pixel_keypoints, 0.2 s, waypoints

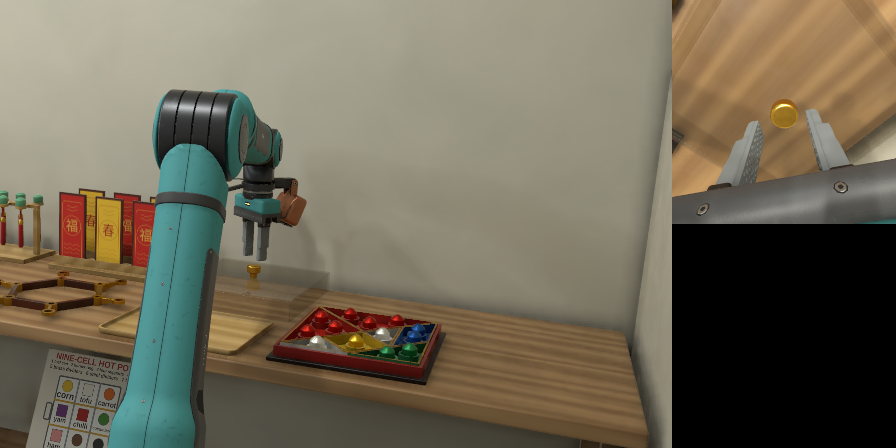R -173 61 1665, -7 98 18, -62 -18 76, 42. Camera 468, 7 -98 -18

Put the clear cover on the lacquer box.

R421462501
